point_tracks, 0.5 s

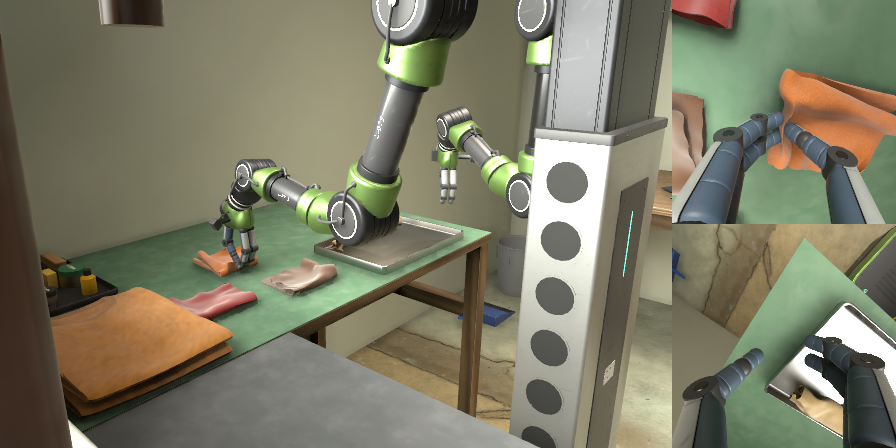R 314 -84 1683, 1 92 38, -2 38 -92, 44, tips 0 -31 146, 12 30 147, -12 30 146. L -233 89 1417, 0 95 32, -78 -20 59, 0, tips 0 8 146, 12 -8 148, -12 -9 148. Base. Camera 534, -1 -95 -30
0: (446.8, 153.2, 1.637)
1: (442.5, 190.0, 1.713)
2: (445.9, 197.5, 1.653)
3: (0.000, -0.031, 0.146)
4: (0.012, 0.030, 0.147)
5: (-0.012, 0.030, 0.146)
10: (236.2, 212.3, 1.379)
11: (235.9, 258.6, 1.423)
12: (241.5, 260.6, 1.411)
13: (0.000, 0.008, 0.146)
14: (0.012, -0.008, 0.148)
15: (-0.012, -0.009, 0.148)
base: (0.000, 0.000, 0.000)

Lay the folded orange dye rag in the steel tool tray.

0: (446.9, 153.2, 1.637)
1: (442.5, 189.9, 1.713)
2: (446.0, 197.5, 1.653)
3: (0.000, -0.032, 0.146)
4: (0.012, 0.031, 0.146)
10: (242.6, 196.9, 1.359)
11: (236.0, 241.2, 1.413)
12: (241.8, 244.3, 1.403)
13: (0.000, -0.011, 0.136)
14: (0.012, 0.009, 0.140)
15: (-0.012, 0.008, 0.140)
